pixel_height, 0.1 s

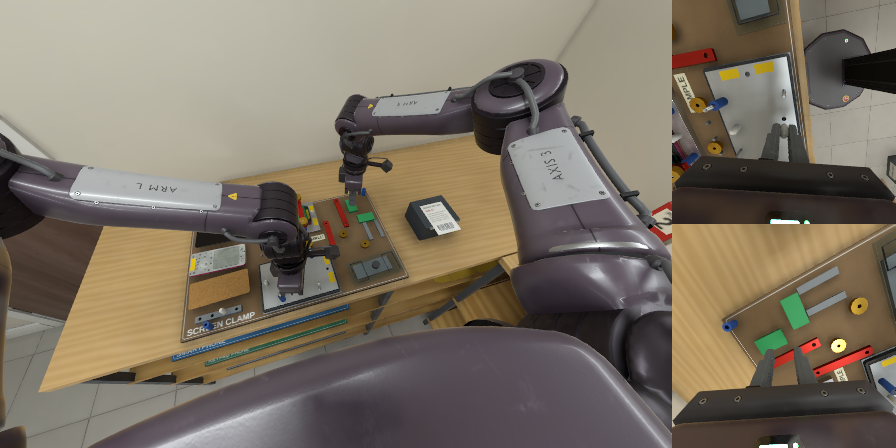R 53 541 499, 0 100 -1, -11 -1 -99, 27. L -94 543 210, -1 100 -1, 2 -1 -100, 11. Base. Camera 625, 0 81 59, 100 0 0

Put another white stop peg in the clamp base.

R359189071501500500500 L298285064500500500489 B500500500
